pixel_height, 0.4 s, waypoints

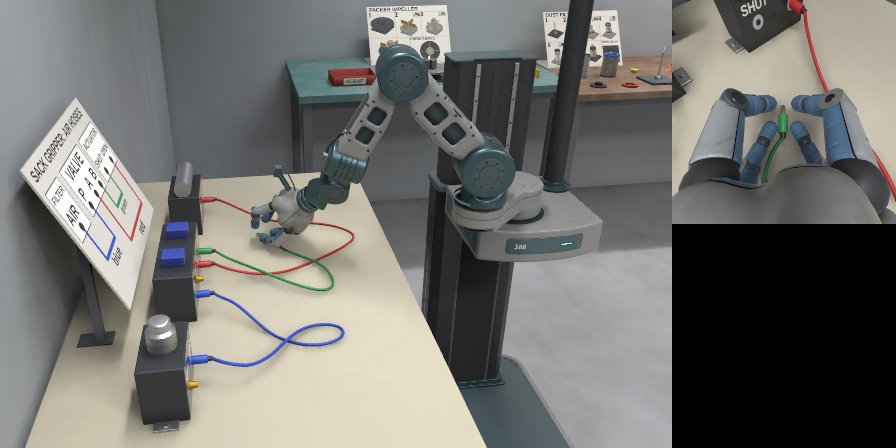R -173 713 1402, -64 63 43, 76 55 34, 34, tips 0 -27 158, 27 0 157, 0 27 158, -27 0 158. Base. Camera 747, 0 45 89, 100 0 0

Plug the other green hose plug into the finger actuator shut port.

R266230024500500500488t500508500i493500500m500495500r506500500 B500500500
